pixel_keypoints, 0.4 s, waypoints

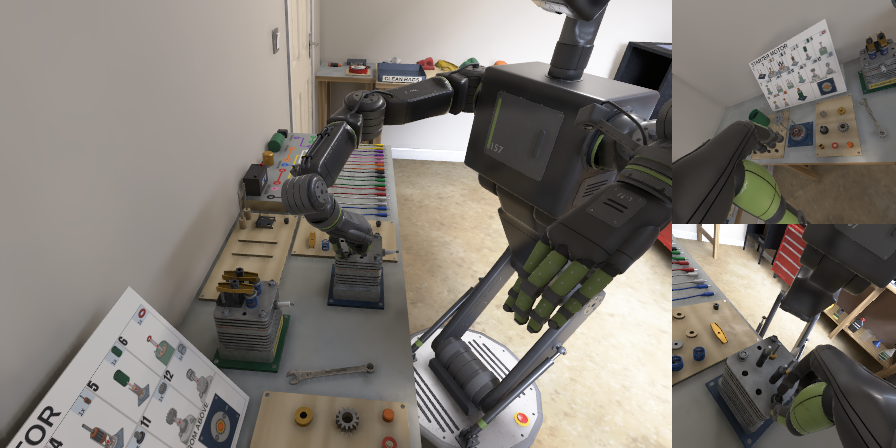R 23 60 839, -8 72 69, 94 -19 30, 3, tips 15 34 124, 16 60 125, 6 43 74, -10 40 66, -21 39 59. L 253 79 450, -2 82 56, 90 -23 36, 96, tips 15 12 123, 21 -106 124, 4 -106 125, -13 -107 122, -28 -104 102. Base. Camera 652, 2 -83 -56

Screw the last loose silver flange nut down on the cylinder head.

R510479501506538507512540496t501513495i502487495m500500495r500500495l501501495 L755468500 B500500500
